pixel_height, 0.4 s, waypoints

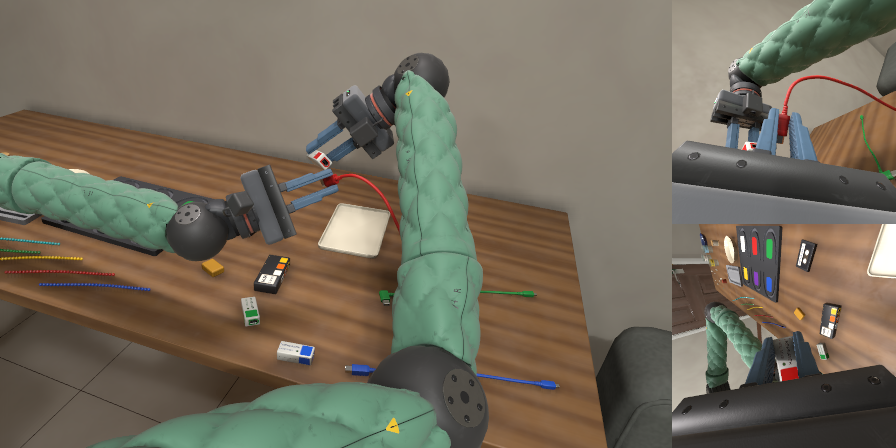R -12 323 778, -75 66 8, 66 75 8, 24. L 3 323 664, 91 -29 30, 39 85 -36, 15. Camera 564, 3 51 86, 100 -5 0

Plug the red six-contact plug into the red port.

R315141260494504505476 L327161272530509482485
